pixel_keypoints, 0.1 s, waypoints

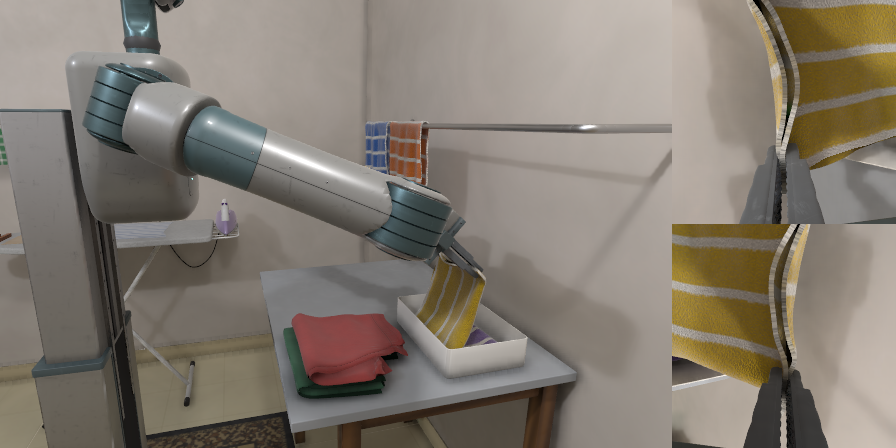R 334 111 988, 73 60 33, 64 -76 -3, 6. L 291 72 1152, 72 60 34, -65 76 3, 6. Base. Camera 1392, 0 -97 -24

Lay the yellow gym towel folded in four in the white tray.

R615534509645579509650570508 L583507512609546511613539511 B500500500
